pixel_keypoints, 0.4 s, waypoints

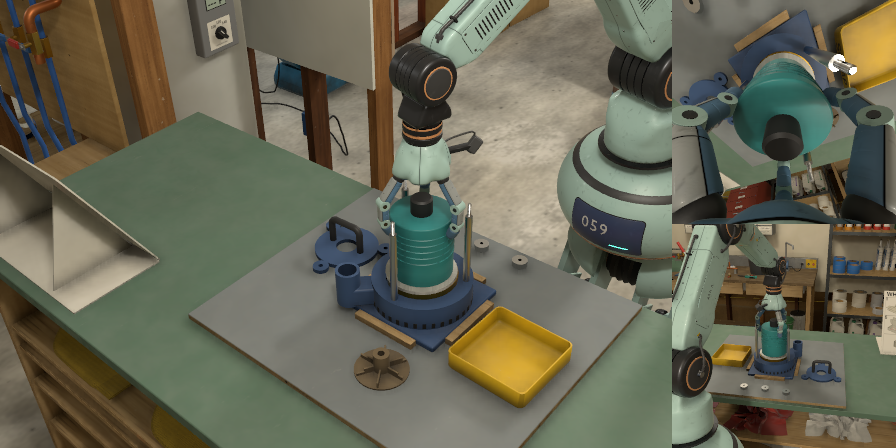R 137 -8 1292, 6 81 58, -17 58 -80, 95, tips 0 -57 147, 48 27 147, -47 27 146. Camera 1802, -6 -81 -58

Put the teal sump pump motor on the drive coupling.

R584393500587464496582518505t500543490i444468472m556468471
